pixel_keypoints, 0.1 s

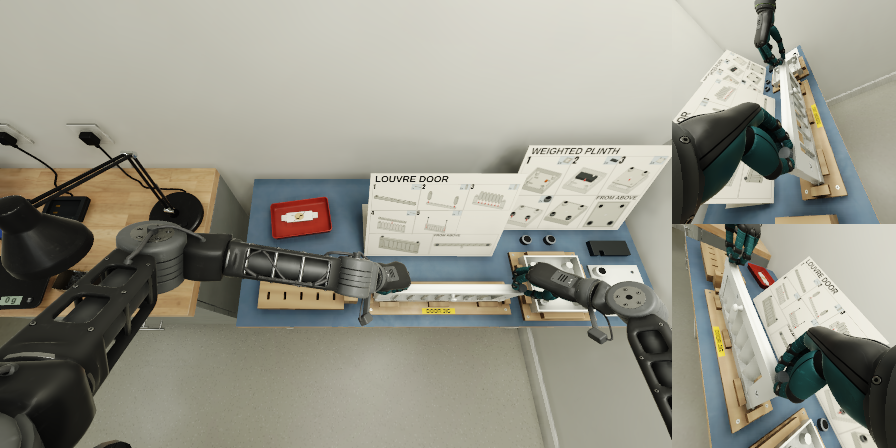R 485 167 757, 1 38 92, -68 -68 29, 14, tips 15 32 124, 24 60 125, 6 62 125, -10 43 56. L 137 166 758, -1 39 92, -96 25 -11, 13, tips 15 -32 124, 24 -60 125, 6 -61 125, -10 -43 55. Base. Head 16 67. Camera 1733, 0 -39 -92

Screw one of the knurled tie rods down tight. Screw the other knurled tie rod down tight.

R716580501687600503682589499t503515495i498491497m500494498r500500500 L561578500548593502555592498t499482494i498508497m500508496r500501500 B500500500
